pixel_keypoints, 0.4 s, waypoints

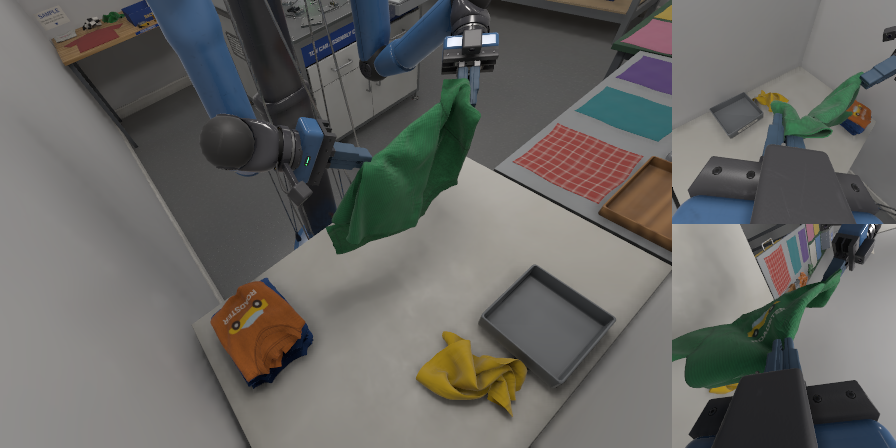R 44 -114 565, 89 1 45, 33 -70 -64, 4. L 243 -226 604, -9 99 -14, -97 -6 25, 7. Base. Camera 796, -16 -61 -78

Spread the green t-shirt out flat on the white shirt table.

R459391502521412505528391499 L631228496619317497639315495 B500500500
